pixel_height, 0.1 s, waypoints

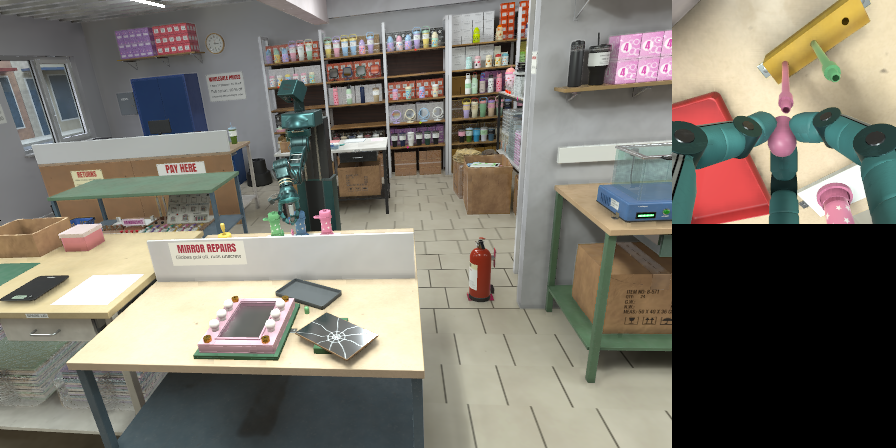R -252 611 1738, 0 100 0, -27 0 96, 10, tips 0 -14 151, 11 6 151, -11 6 151. Base. Camera 827, -3 35 94, 100 9 0

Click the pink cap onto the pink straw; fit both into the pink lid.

R291220216500500500530t500535474i461477461m539477460 B500500500
